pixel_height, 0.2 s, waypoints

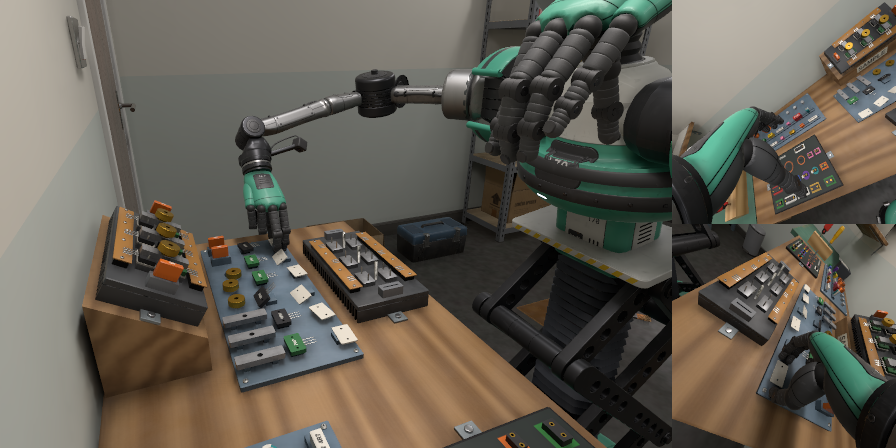R -124 362 808, 0 100 -1, 38 -1 -93, 46, tips 15 16 124, 24 78 125, 7 78 125, -10 40 66, -21 39 60. L 180 68 356, 0 100 0, 92 0 39, 96, tips 15 12 123, 21 -106 124, 4 -106 125, -13 -107 122, -28 -104 102. Base. Camera 387, 0 38 93, 100 0 0

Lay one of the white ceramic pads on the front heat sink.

R274239023500500500501t500500500i500500500m500499500r500500501l501500500 L558135319 B500500500
